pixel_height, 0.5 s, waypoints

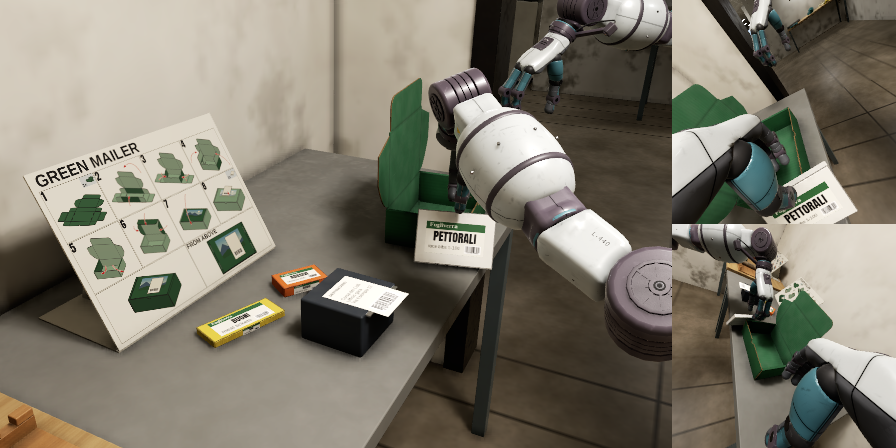R 458 372 1461, -1 100 2, -92 0 -39, 80, tips 21 8 153, 29 109 155, 6 108 154. L 244 469 1148, -1 100 1, -19 1 -98, 35, tips 21 -30 153, 30 -86 154, 6 -85 154. Base. Camera 596, 0 42 91, 100 0 0

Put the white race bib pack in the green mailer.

R531107224500500500501t500501500i500501500m500500500 L459200125500503500499t500499500i501501500m500499500 B500500500
